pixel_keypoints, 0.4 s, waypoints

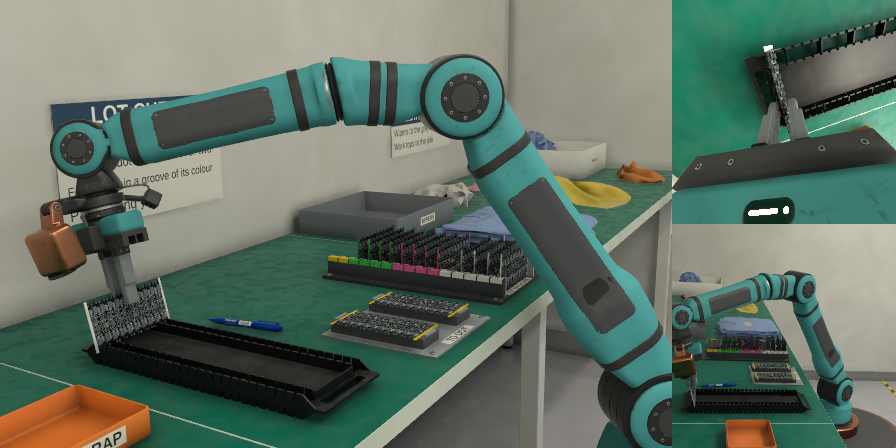R -312 107 1128, 24 97 7, 81 -16 -56, 14. Camera 407, -3 -98 -20

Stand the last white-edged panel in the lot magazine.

R270481498285600495294599502
